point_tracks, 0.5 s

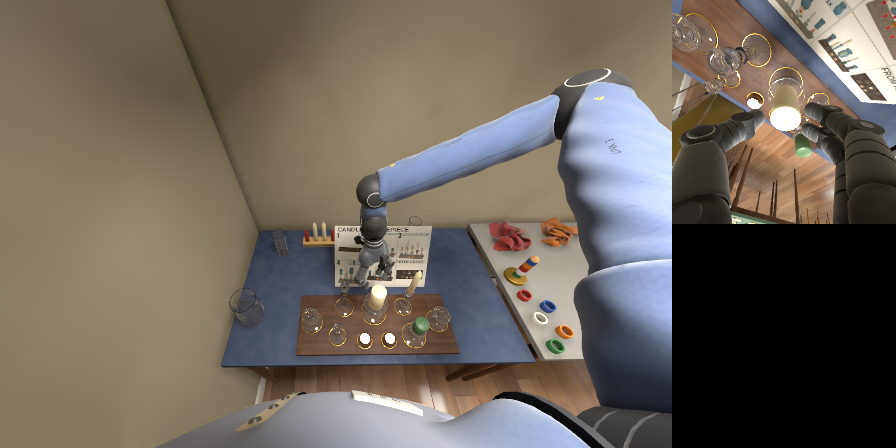R 136 195 801, 11 78 62, 81 -43 40, 51, tips 0 -37 177, 15 36 178, -15 36 178. Base. Camera 984, 0 -68 -74
0: (372.8, 254.4, 0.727)
1: (365.4, 283.0, 0.787)
2: (380.1, 272.5, 0.815)
3: (0.000, -0.037, 0.177)
4: (0.015, 0.036, 0.178)
5: (-0.015, 0.036, 0.178)
base: (0.000, 0.000, 0.000)

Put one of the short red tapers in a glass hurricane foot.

0: (354.8, 234.9, 0.766)
1: (346.8, 260.9, 0.834)
2: (362.0, 256.9, 0.847)
3: (0.000, -0.034, 0.177)
4: (0.015, 0.033, 0.178)
5: (-0.015, 0.033, 0.177)
